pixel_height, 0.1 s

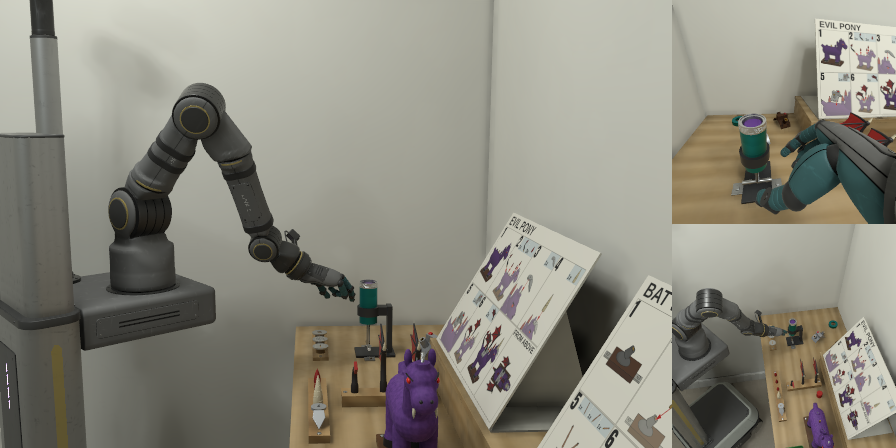R 6 395 1514, 30 75 58, 89 0 -45, 31, tips 13 9 105, 13 70 106, 6 36 63. Base. Camera 540, 0 15 99, 100 0 0

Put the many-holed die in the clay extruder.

R325310109496478501501t500500500m500500500 B500500500
